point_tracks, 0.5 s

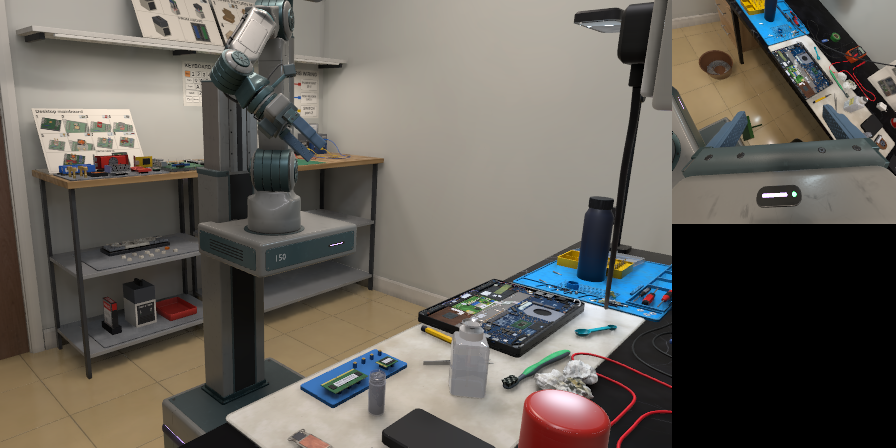R -49 -155 1065, 72 68 13, 24 -8 -97, 110. Base. Camera 409, 2 -97 -23
0: (268.7, 107.3, 1.050)
1: (305.7, 154.6, 1.128)
2: (318.1, 140.9, 1.002)
base: (0.000, 0.000, 0.000)

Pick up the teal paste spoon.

0: (303.6, 124.9, 0.983)
1: (340.3, 173.0, 1.064)
2: (350.2, 170.6, 0.935)
